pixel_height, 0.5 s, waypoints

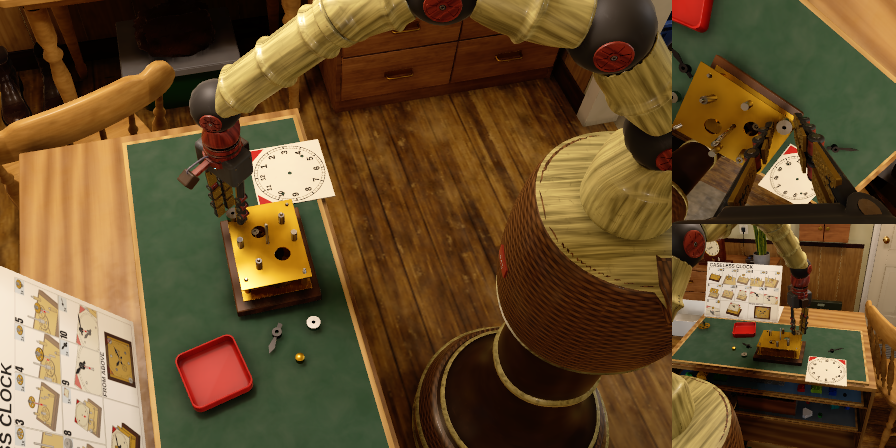R -166 1107 794, 0 100 0, -78 0 63, 32. Base. Camera 1220, 2 82 57, 100 -3 0

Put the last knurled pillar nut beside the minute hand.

R232208113500538500484 B500500500
